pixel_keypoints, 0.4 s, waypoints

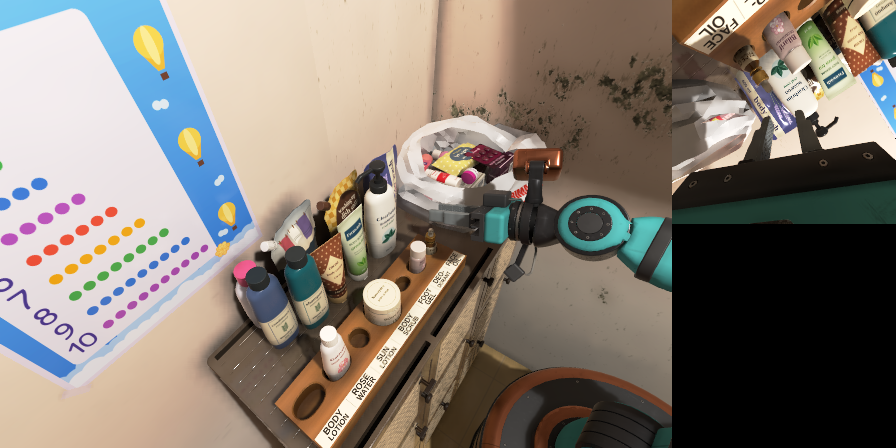R 190 -21 644, -77 -13 62, -63 29 -72, 31. Camera 601, -13 -70 -71

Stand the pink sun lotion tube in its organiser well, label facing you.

R658400555607439561594434582
